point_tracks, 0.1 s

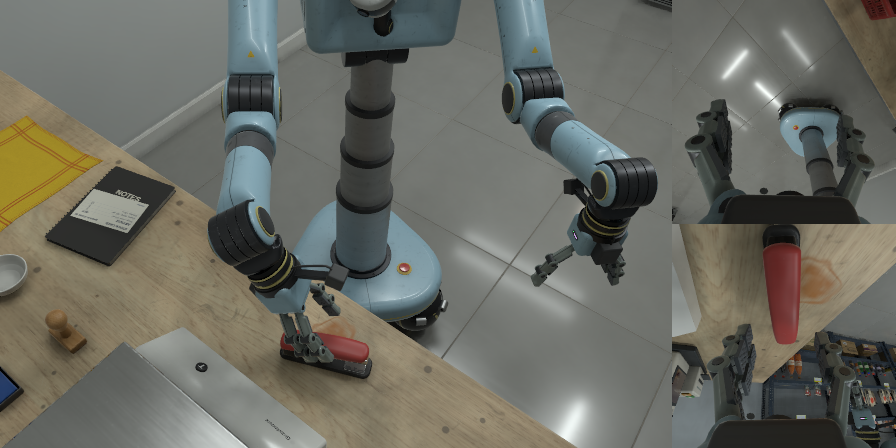R -15 163 868, 46 66 59, 27 -74 62, 66. L 398 92 979, 0 65 76, -99 9 -8, 104. Camera 854, 0 -65 -76
0: (284.3, 284.0, 0.796)
1: (317.0, 357.4, 0.841)
2: (332.8, 308.5, 0.894)
10: (595.5, 232.5, 0.888)
11: (535.4, 281.4, 0.974)
12: (605.9, 274.2, 0.984)

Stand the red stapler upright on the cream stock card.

0: (285.3, 289.5, 0.807)
1: (317.5, 361.7, 0.852)
2: (333.1, 313.1, 0.905)
10: (595.3, 232.8, 0.888)
11: (535.3, 281.6, 0.974)
12: (605.7, 274.4, 0.985)
